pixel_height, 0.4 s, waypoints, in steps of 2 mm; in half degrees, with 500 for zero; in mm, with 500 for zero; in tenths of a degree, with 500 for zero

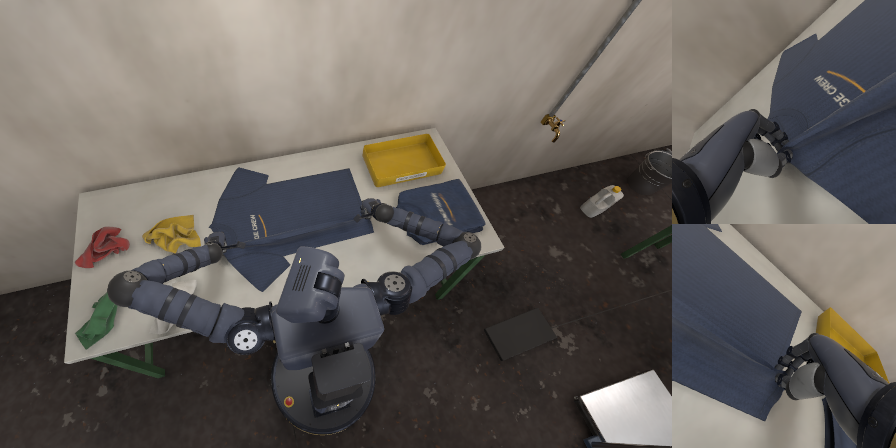R 192 1302 794, -1 100 3, -28 -3 96, 0, tips 16 43 123, 23 57 126, 3 56 125, -12 51 122, -27 54 109. L -395 1302 623, -1 100 3, 28 3 -96, 1, tips 16 -42 122, 20 -58 125, 4 -58 125, -12 -54 122, -28 -56 110. Base. Camera 2170, 4 87 50, 100 -5 0

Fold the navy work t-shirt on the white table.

R363203452505500502500t503529485i497481492m501492496r500500500l500499500 L220235453505499502499t504473486i500518493m500509496r500500500l500499500 B500500500
